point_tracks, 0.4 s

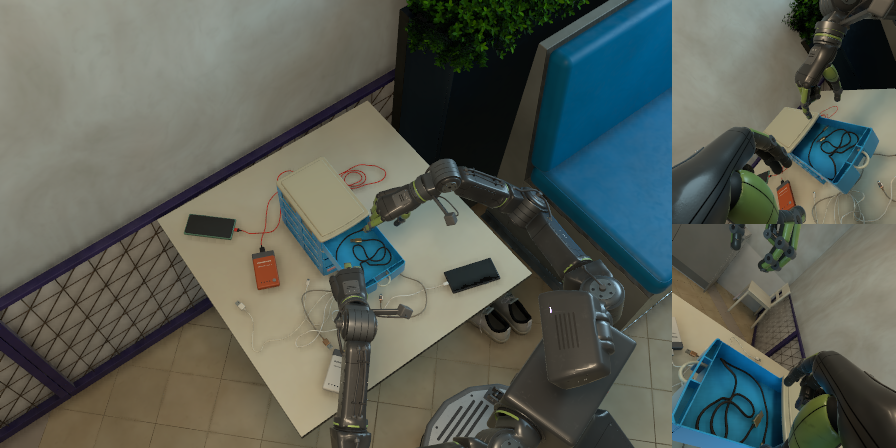R 118 5 1767, -28 44 85, -90 19 -39, 48, tips 15 3 123, 15 90 125, 6 44 74, -10 40 66, -21 39 59. L 42 154 1604, -2 26 96, 14 96 -26, 44, tips 15 -17 124, 23 -76 125, 6 -76 125, -10 -41 66, -21 -39 60. Base. Camera 1812, -2 -50 -86
0: (397.8, 202.9, 1.665)
1: (392.8, 222.4, 1.781)
2: (369.4, 227.6, 1.754)
3: (0.015, 0.003, 0.123)
4: (0.015, 0.090, 0.125)
5: (0.006, 0.044, 0.074)
6: (-0.010, 0.040, 0.066)
7: (-0.021, 0.039, 0.059)
10: (355.5, 279.8, 1.488)
11: (355.2, 303.1, 1.595)
12: (351.1, 276.0, 1.612)
13: (0.015, -0.017, 0.124)
14: (0.023, -0.076, 0.125)
15: (0.006, -0.076, 0.125)
16: (-0.010, -0.041, 0.066)
17: (-0.021, -0.039, 0.060)
base: (0.000, 0.000, 0.000)

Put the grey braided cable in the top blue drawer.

0: (415.7, 207.7, 1.711)
1: (402.1, 227.6, 1.820)
2: (388.9, 231.2, 1.800)
3: (0.017, 0.023, 0.106)
4: (0.016, 0.070, 0.108)
5: (0.006, 0.043, 0.074)
10: (355.4, 279.9, 1.488)
11: (355.1, 303.1, 1.596)
12: (351.1, 276.1, 1.612)
14: (0.024, -0.076, 0.125)
15: (0.006, -0.077, 0.125)
17: (-0.021, -0.039, 0.059)
